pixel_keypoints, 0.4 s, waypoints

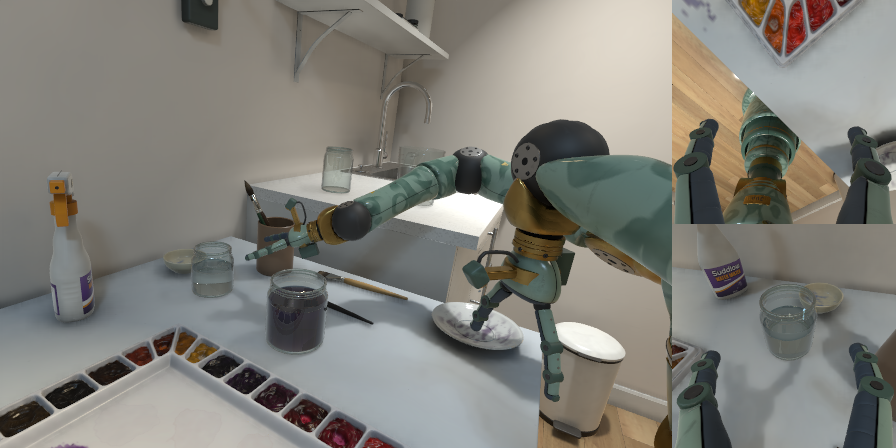R -135 41 675, -94 27 21, 14 -27 95, 83, tips 0 -50 96, 0 49 97. L 160 117 345, -9 96 28, -27 -29 92, 83, tips 0 50 96, 0 -49 97. Camera 1124, 9 -95 -28

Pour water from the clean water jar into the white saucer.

R476515514405558513425528511 L703503500638644500716747500
